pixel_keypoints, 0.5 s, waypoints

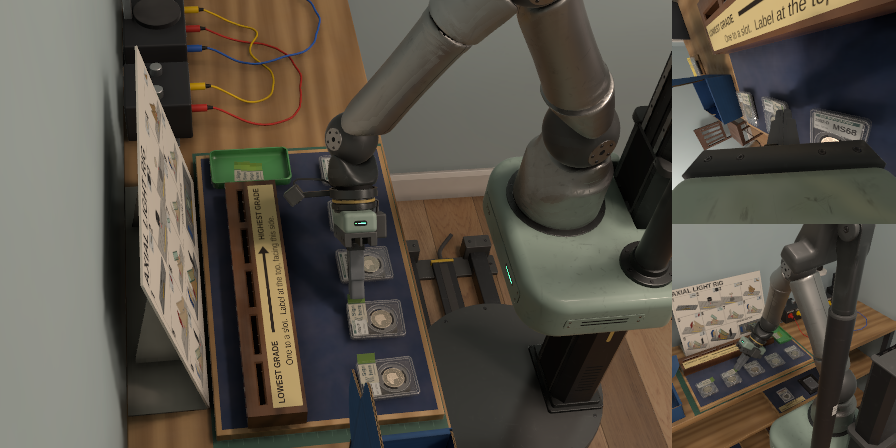R 30 97 1456, 3 99 14, -14 -13 98, 0. Camera 2043, 7 -64 -76

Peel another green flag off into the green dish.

R507452490510576491508572491
